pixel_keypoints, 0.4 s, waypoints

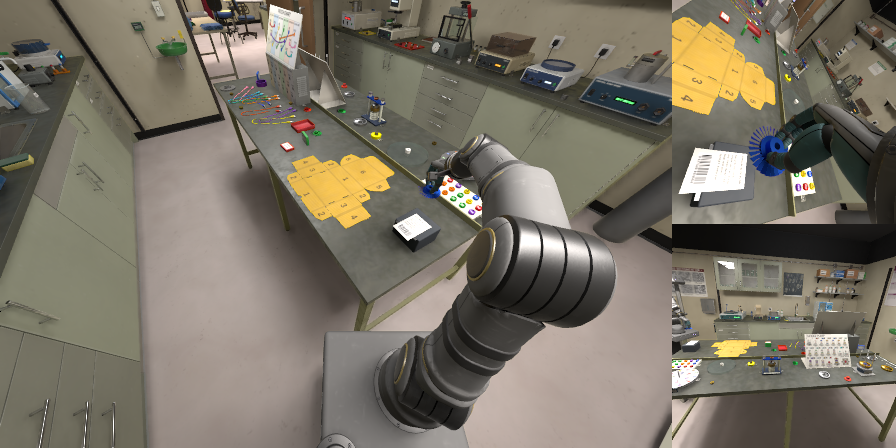R 281 -111 661, 0 60 80, 1 -80 60, 17, tips 13 23 104, 18 54 105, 4 51 105. Base. Head 0 50. Camera 688, 0 -64 -77

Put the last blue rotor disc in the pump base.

R610391501595446508593438495t501505499i499497499m499500500 B513393633
